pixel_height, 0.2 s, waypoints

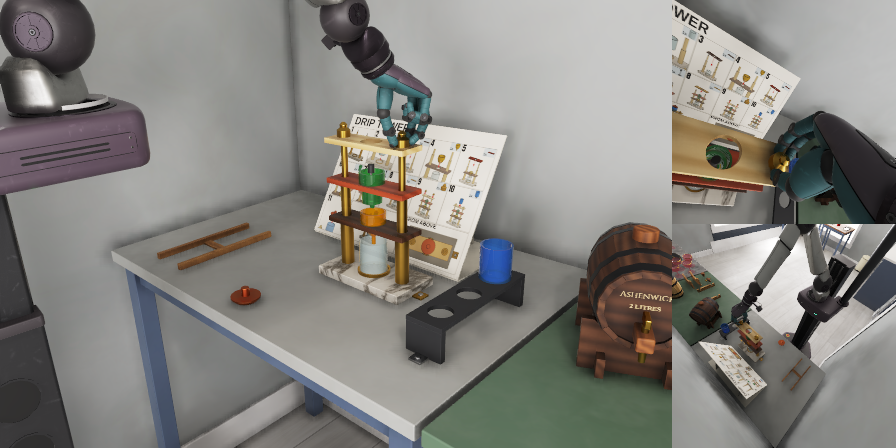R 106 229 1011, 0 100 0, 88 0 47, 17, tips 15 31 124, 24 63 125, 5 63 124, -10 40 62, -21 39 56. Base. Camera 526, -1 36 93, 100 4 0

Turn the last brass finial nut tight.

R401138296500514500485t504531487i498484494m500485494r500500497l501501499 B500500500
